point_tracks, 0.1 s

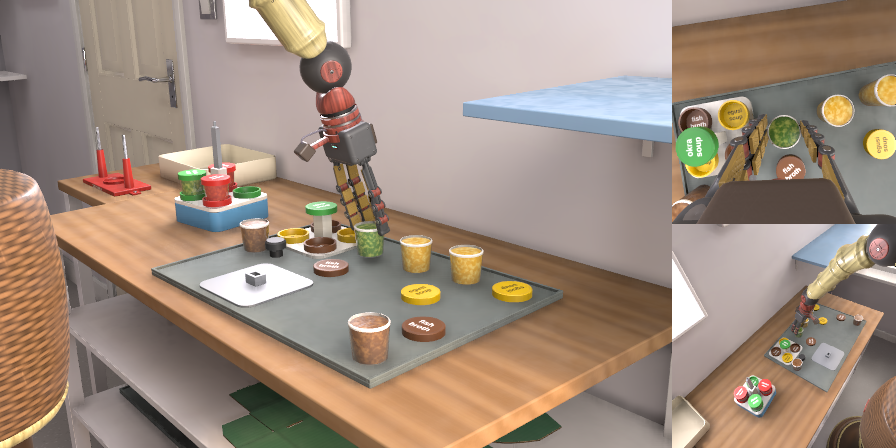R 60 -8 1330, 28 87 42, 53 22 -82, 52. Base. Camera 1259, -4 -96 -29
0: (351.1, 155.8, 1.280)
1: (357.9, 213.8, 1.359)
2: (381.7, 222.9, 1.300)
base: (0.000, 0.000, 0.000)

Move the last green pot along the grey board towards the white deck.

0: (351.7, 161.8, 1.282)
1: (358.7, 219.5, 1.361)
2: (381.8, 228.6, 1.304)
